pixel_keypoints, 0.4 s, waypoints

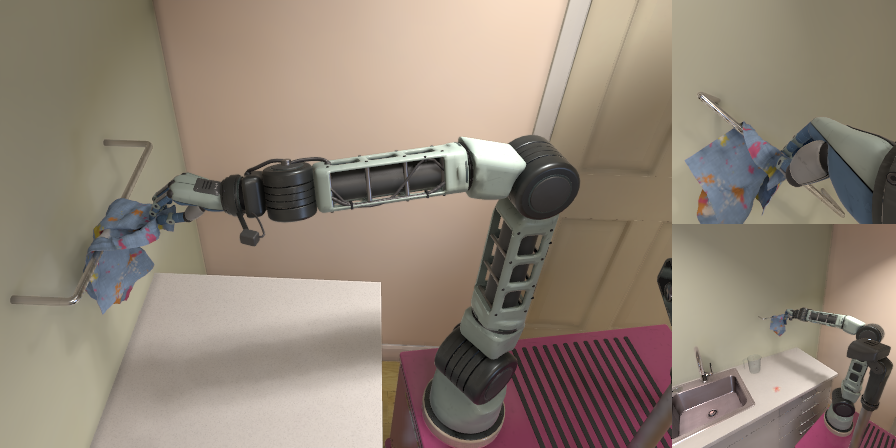R -279 -7 965, -71 50 50, -71 -55 -44, 0, tips 16 43 99, 13 53 106, 3 41 102, -10 42 102, -23 44 92. Camera 1900, 1 -74 -67

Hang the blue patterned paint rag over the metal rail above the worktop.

R368467534336530536326522537t501517489i504478491m500498500l500501500
